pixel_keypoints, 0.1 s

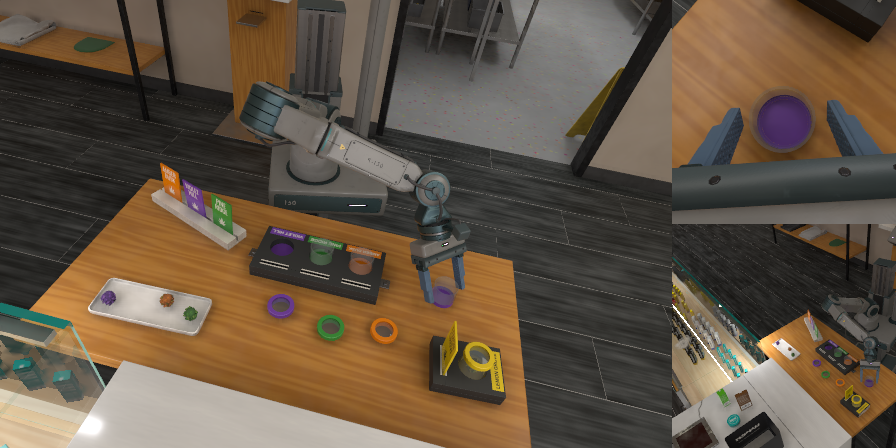R 232 141 936, 20 96 22, -87 27 -42, 76. Camera 748, 10 -73 -68

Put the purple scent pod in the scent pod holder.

R599517499618588493594604506
